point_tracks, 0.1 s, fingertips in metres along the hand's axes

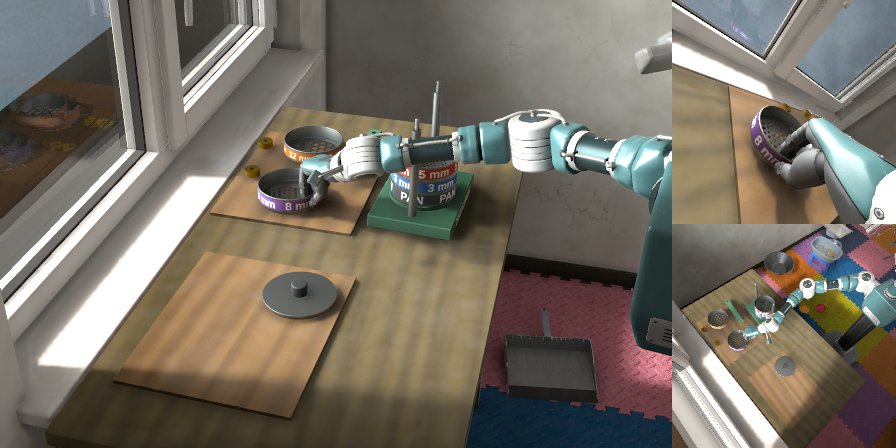R -52 -50 1968, -17 70 70, -60 -63 49, 0, tips 15 41 123, 24 51 125, 6 53 125, -10 41 60, -21 40 54. Base. Camera 1052, 0 -84 -54
0: (319.2, 156.1, 1.885)
1: (313.1, 202.1, 1.963)
2: (307.4, 196.1, 1.973)
3 thumb: (0.015, 0.041, 0.123)
4 index: (0.024, 0.051, 0.125)
5 middle: (0.006, 0.053, 0.125)
6 ring: (-0.010, 0.041, 0.060)
7 little: (-0.021, 0.040, 0.054)
base: (0.000, 0.000, 0.000)

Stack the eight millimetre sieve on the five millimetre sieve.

0: (318.9, 152.6, 1.881)
1: (312.7, 198.8, 1.960)
2: (307.1, 192.8, 1.969)
3 thumb: (0.021, 0.079, 0.100)
4 index: (0.017, 0.029, 0.113)
5 middle: (0.004, 0.032, 0.112)
6 ring: (-0.010, 0.042, 0.057)
7 little: (-0.021, 0.040, 0.052)
